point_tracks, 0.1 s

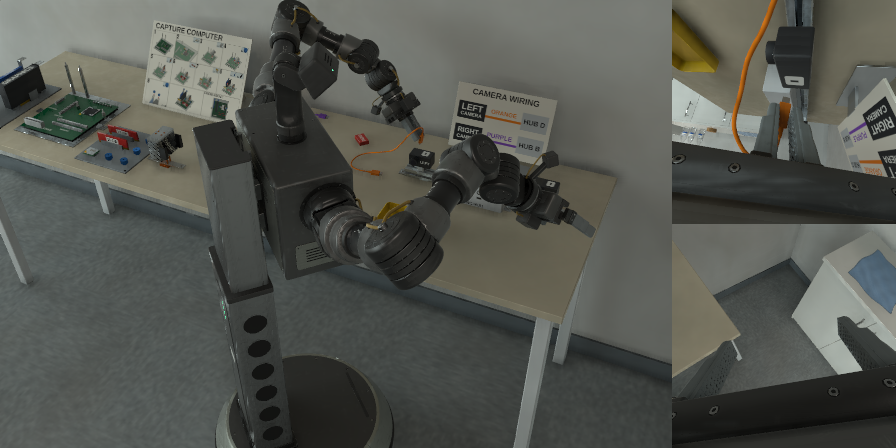R 453 1 1486, 74 40 54, 51 20 -84, 110. L 244 -265 2244, 53 85 6, 70 -48 53, 12. Base. Camera 1366, -4 -78 -63
0: (527.4, 197.8, 1.421)
1: (539.5, 217.1, 1.541)
2: (589.7, 230.0, 1.432)
10: (395.5, 100.1, 2.237)
11: (420.1, 132.2, 2.252)
12: (413.2, 136.6, 2.236)
base: (0.000, 0.000, 0.000)

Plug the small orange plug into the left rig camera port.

0: (527.6, 197.8, 1.421)
1: (539.6, 217.1, 1.541)
2: (589.9, 230.0, 1.432)
10: (392.4, 110.5, 2.239)
11: (421.7, 137.8, 2.253)
12: (418.8, 141.0, 2.240)
